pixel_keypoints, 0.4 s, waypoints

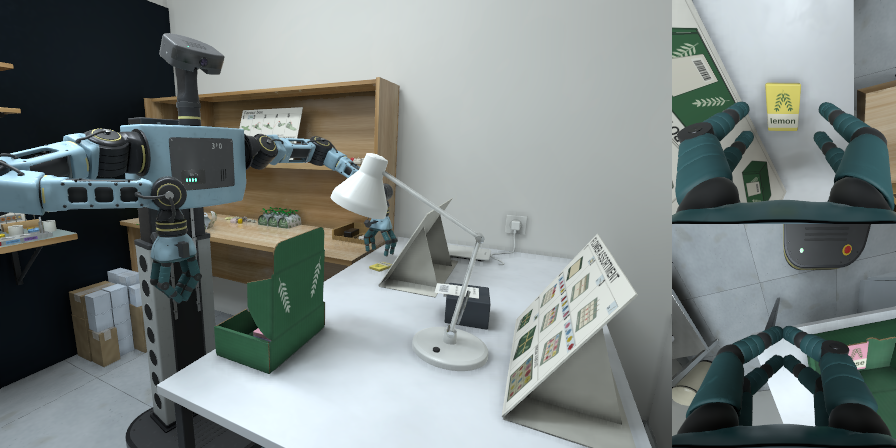R -346 152 799, 0 98 20, 64 -15 75, 0, tips 19 -7 130, 19 6 131, -19 6 131, -19 -8 130. L 169 99 1411, -2 98 20, -71 -15 69, 72, tips 19 44 131, 19 -44 131, -19 -44 131, -19 43 131. Base. Camera 1212, 1 -98 -21

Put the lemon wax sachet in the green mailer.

R337523500t500501500i500496499m500496499r500504498 L545515512535555512553563513t500500500i500500500m500500500r500500500 B500500500
